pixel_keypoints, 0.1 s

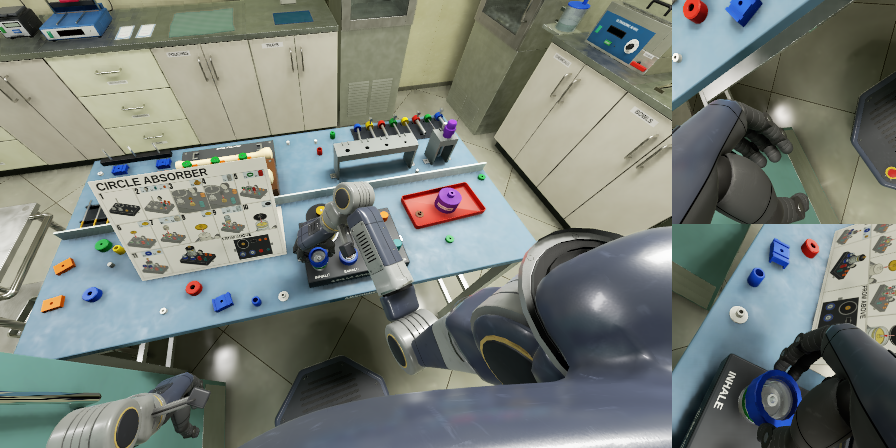R -50 86 714, 12 55 83, -99 14 4, 48, tips 15 14 124, 24 77 125, 6 78 125, -10 43 56, -22 41 51. L -279 382 520, 15 86 49, 28 44 -85, 40, tips 15 -19 124, 21 -74 125, 4 -74 126, -12 -75 122, -27 -77 109. Base. Head -18 56. Camera 738, 0 -55 -83

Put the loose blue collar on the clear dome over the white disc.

R473513503491544504472548503t500514498i499494499m500493498r500500500l500500500 L333733500358811494363759504t500501500i500501500m500500500r500500500l500500500 B500500500
